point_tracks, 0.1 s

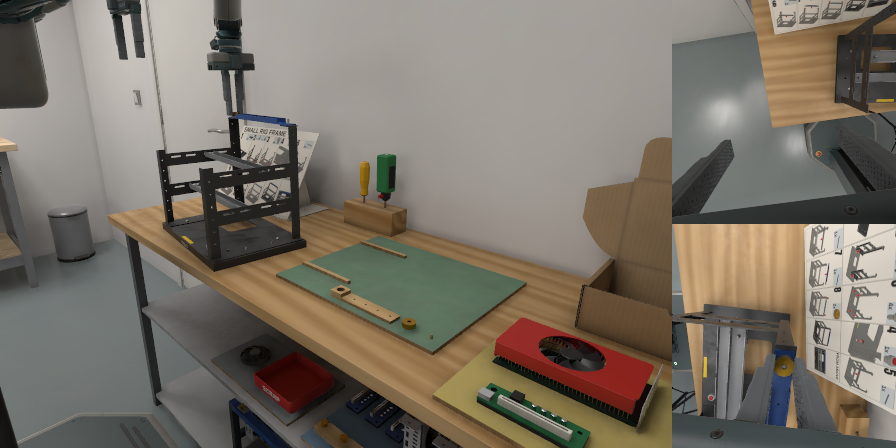R -309 -344 1308, 1 95 31, 82 -19 55, 22. L -633 -524 1325, 0 95 31, 70 22 -68, 128. Base. Camera 1219, 0 -95 -31
0: (230.7, 68.7, 1.271)
1: (227.3, 110.7, 1.297)
2: (240.4, 110.2, 1.320)
10: (124.4, 10.8, 1.288)
11: (139.8, 52.4, 1.275)
12: (121.7, 54.7, 1.375)
base: (0.000, 0.000, 0.000)

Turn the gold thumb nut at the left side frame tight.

0: (230.8, 68.7, 1.271)
1: (231.0, 110.6, 1.302)
2: (236.9, 110.3, 1.315)
10: (124.3, 10.8, 1.288)
11: (139.8, 52.4, 1.275)
12: (121.6, 54.8, 1.375)
